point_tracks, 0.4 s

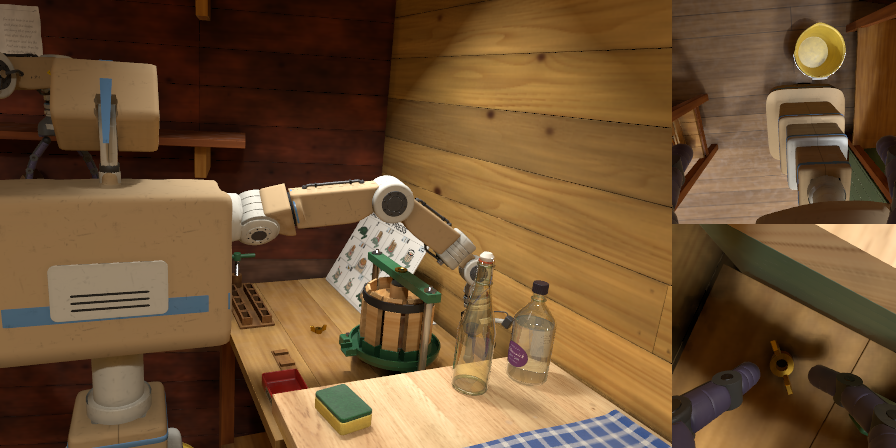R 341 341 1261, 8 99 11, -69 14 -71, 34, tips 0 -25 146, 0 25 146. L -673 -117 1319, -6 97 25, 94 -3 34, 126, tips 0 75 146, 0 -74 147. Base. Camera 1476, 6 -97 -25
0: (476.8, 318.1, 1.248)
1: (485.2, 363.8, 1.280)
2: (473.7, 371.3, 1.242)
3: (0.000, -0.025, 0.146)
4: (0.000, 0.025, 0.146)
10: (58.6, 126.4, 1.289)
11: (94.3, 175.7, 1.344)
12: (28.3, 175.6, 1.294)
13: (0.000, 0.075, 0.146)
14: (0.000, -0.074, 0.147)
base: (0.000, 0.000, 0.000)

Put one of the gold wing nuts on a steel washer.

0: (476.6, 319.9, 1.250)
1: (485.0, 365.4, 1.283)
2: (473.4, 373.0, 1.244)
3: (0.000, -0.026, 0.146)
10: (58.4, 126.9, 1.289)
11: (94.1, 176.2, 1.344)
12: (28.1, 176.1, 1.295)
